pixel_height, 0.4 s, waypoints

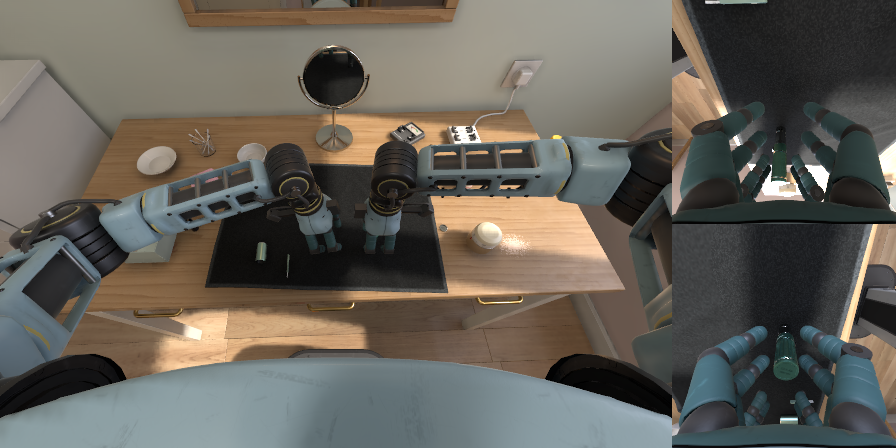R 87 536 273, -1 100 1, 0 1 -100, 33, tips 19 -25 131, 19 25 131, -19 25 131, -19 -25 131. L -15 539 278, 26 97 1, 0 -1 100, 40, tips 19 28 131, 19 -28 131, -19 -28 131, -19 28 131. Base. Head 0 60. Camera 617, 0 87 49, 100 0 0

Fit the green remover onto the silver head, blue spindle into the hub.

R380235088498500499500t500500500i500500500m500500500r500500500 L328234078500500500501i500499500m500500500r500500500 B500500500 E499500
